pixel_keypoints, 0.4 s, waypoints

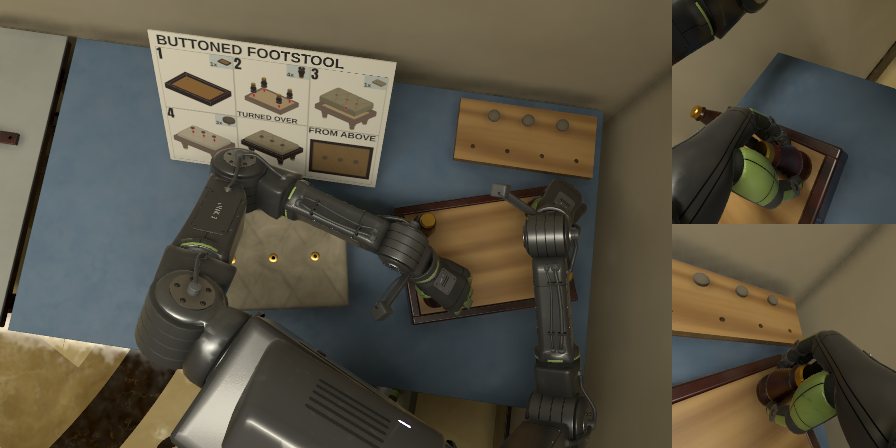R 386 -32 1185, -1 19 98, 66 -74 15, 37, tips 14 21 124, 21 73 125, 4 74 125, -13 69 121, -28 71 109. L 184 133 1152, -2 17 99, -88 -48 6, 38, tips 16 -22 124, 21 -75 126, 4 -76 125, -12 -71 122, -28 -72 109. Base. Camera 1236, 0 -18 -98

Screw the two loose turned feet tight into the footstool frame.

R724450496692472501714470493t502510499i500494499m500497500r500500500l500500500 L611599498594588500602623497t500490498i500506500m500504500r500501500l500501500 B500499500
